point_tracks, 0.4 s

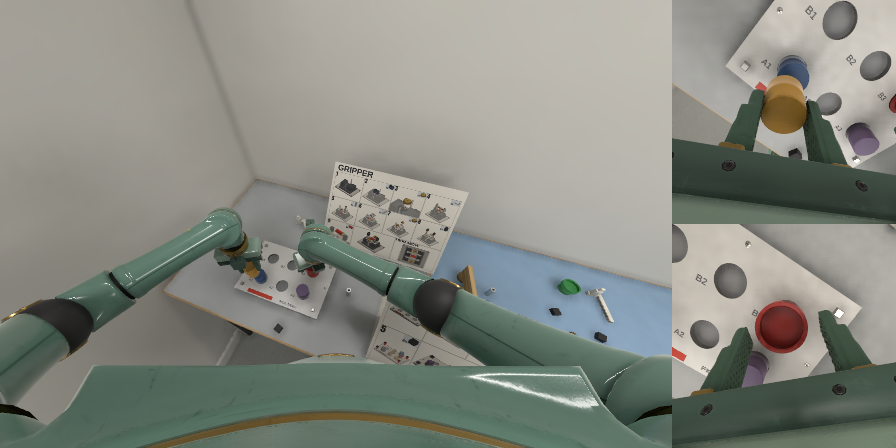R -74 130 721, -13 41 90, 91 -32 27, 64. L -260 132 676, -1 60 80, 98 -13 11, 38. Base. Head 0 53. Camera 737, 0 -60 -80
0: (313.5, 252.7, 0.612)
1: (299.4, 268.3, 0.709)
2: (323.9, 258.6, 0.732)
10: (235.4, 245.8, 0.580)
11: (258.8, 265.1, 0.680)
12: (239.1, 268.0, 0.673)
base: (0.000, 0.000, 0.000)
head: (0.002, 0.926)

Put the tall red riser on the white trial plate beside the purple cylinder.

0: (337.3, 231.7, 0.613)
1: (322.3, 254.9, 0.704)
2: (346.1, 245.4, 0.727)
10: (264.3, 257.9, 0.598)
11: (281.7, 275.3, 0.696)
12: (266.1, 277.7, 0.691)
head: (0.003, 0.925)
